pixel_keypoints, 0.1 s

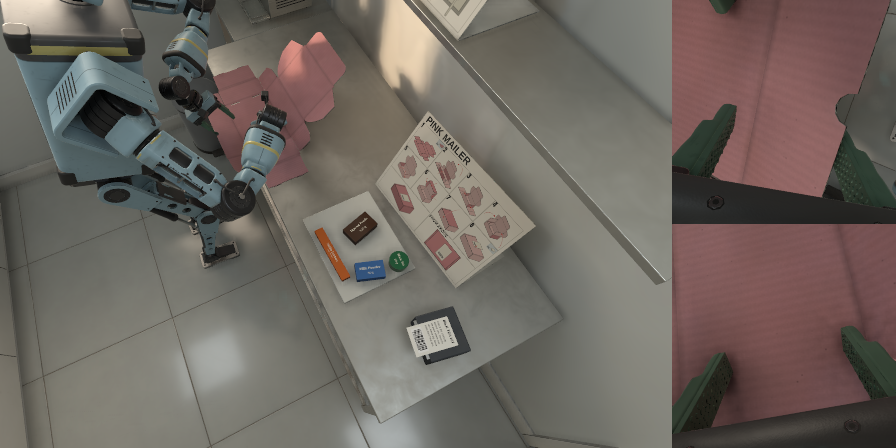R -250 -345 1333, -28 -11 95, 88 -43 21, 89. L -406 -363 1339, 48 30 82, -78 57 25, 75. Base. Camera 1071, 0 -43 -90

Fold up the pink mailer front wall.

R433351507415368505444350508 L362310483379351484396329486 B500500500
